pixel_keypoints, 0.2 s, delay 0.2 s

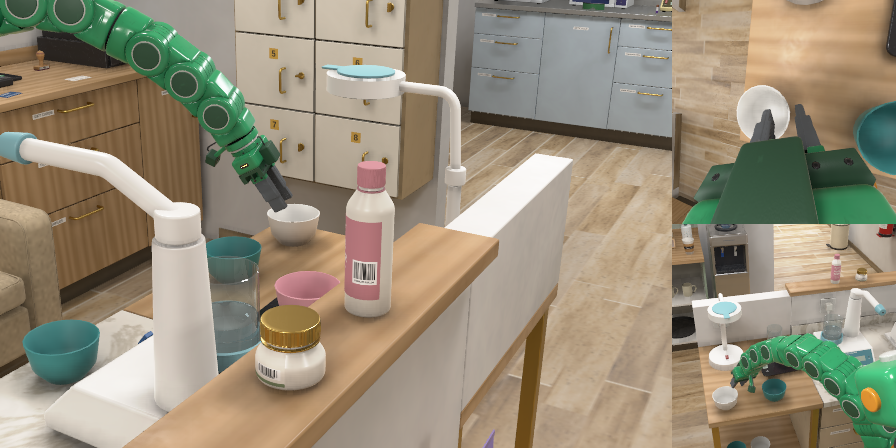R -108 -48 1653, 50 79 36, -20 51 -84, 32. Camera 663, 1 -93 -36

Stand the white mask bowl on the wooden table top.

R395339483434402491423429476
